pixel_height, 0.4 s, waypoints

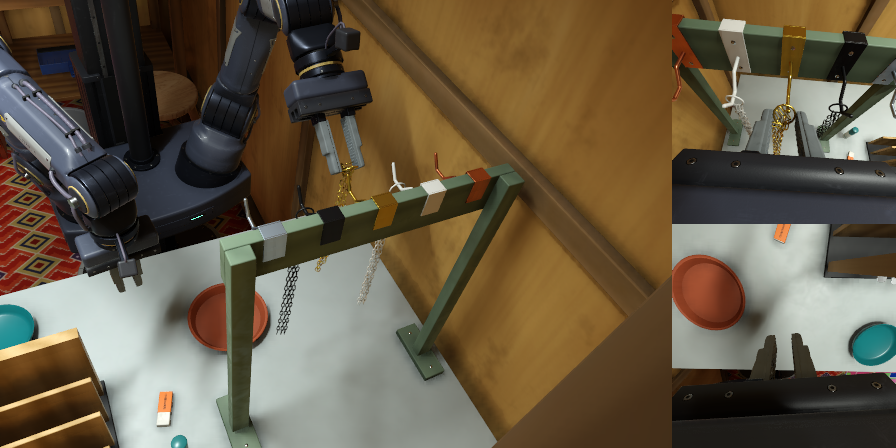R -241 772 517, 0 100 0, -84 0 -53, 17. L 85 499 560, 35 61 -71, -90 1 -44, 26. Camera 973, 11 74 66, 99 -14 0

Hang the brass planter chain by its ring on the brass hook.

R127280201 L348180453498500499494
